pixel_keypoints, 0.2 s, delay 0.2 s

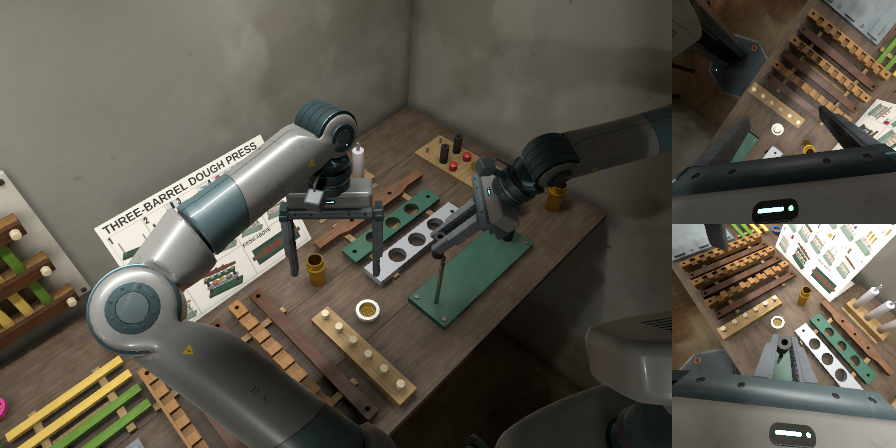R 201 33 972, -56 53 64, 5 -75 66, 22. L -1 74 854, 5 80 60, -100 1 7, 128. Base. Camera 997, -6 -66 -75

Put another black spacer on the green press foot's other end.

R653476502608534505607516498 B500500500
